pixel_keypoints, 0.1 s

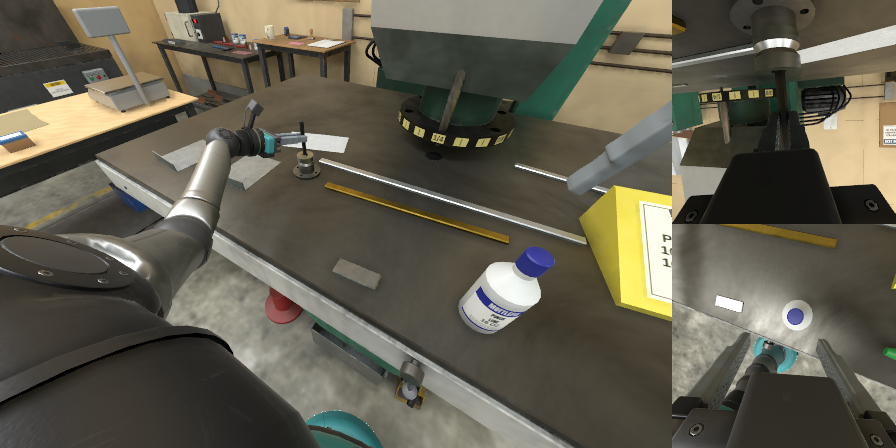R 263 -25 203, -9 48 87, 94 33 -8, 80. L -103 -252 686, 67 -31 67, -72 -50 49, 11. Camera 446, 0 -69 -72

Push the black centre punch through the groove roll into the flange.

R942205500 L429381515463375510466378517
